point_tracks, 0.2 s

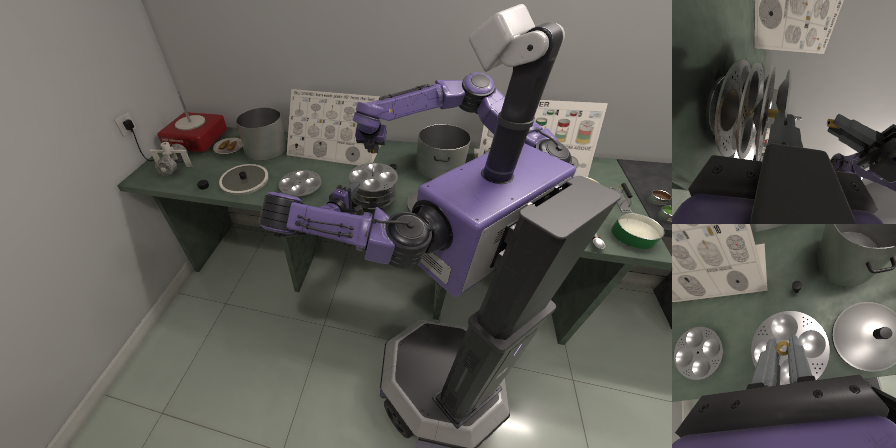R 133 -270 1185, 19 25 95, 97 13 -23, 17. L 73 -141 1235, 52 -61 60, -6 -72 -69, 3. Base. Camera 871, -6 -72 -69
0: (369.5, 129.5, 1.071)
1: (367.4, 146.6, 1.189)
2: (377.7, 147.4, 1.181)
10: (338.1, 203.6, 1.163)
11: (354.6, 182.4, 1.227)
12: (354.7, 187.3, 1.243)
base: (0.000, 0.000, 0.000)

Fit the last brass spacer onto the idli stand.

0: (369.1, 138.4, 1.092)
1: (369.4, 154.5, 1.208)
2: (374.9, 154.9, 1.204)
10: (338.0, 204.0, 1.165)
11: (354.5, 181.6, 1.225)
12: (354.7, 188.7, 1.248)
